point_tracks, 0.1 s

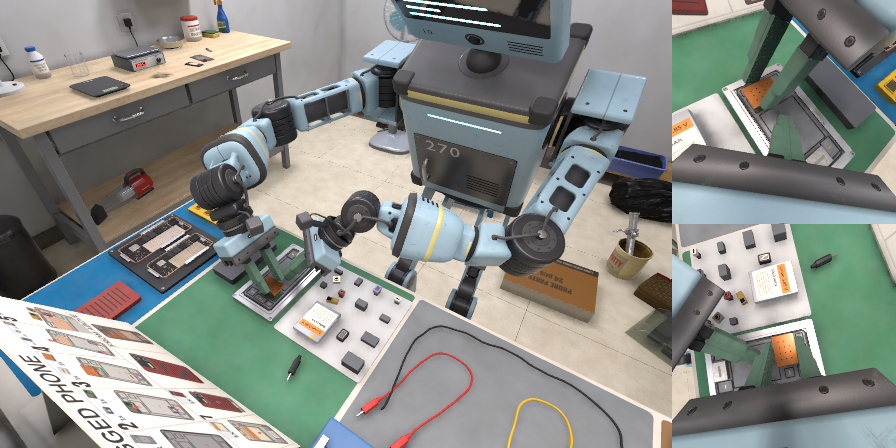R -129 112 725, 40 86 32, -58 51 -63, 30. L -99 103 771, -71 61 35, -16 -62 77, 0. Base. Camera 1452, 0 -77 -64
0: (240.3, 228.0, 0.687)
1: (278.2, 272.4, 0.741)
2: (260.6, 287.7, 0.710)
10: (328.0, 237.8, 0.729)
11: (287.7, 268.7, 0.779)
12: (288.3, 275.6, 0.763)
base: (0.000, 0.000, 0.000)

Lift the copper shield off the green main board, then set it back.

0: (239.5, 228.8, 0.686)
1: (275.8, 274.5, 0.738)
2: (261.5, 286.9, 0.712)
10: (327.2, 243.7, 0.736)
11: (288.7, 274.7, 0.788)
12: (289.4, 281.7, 0.772)
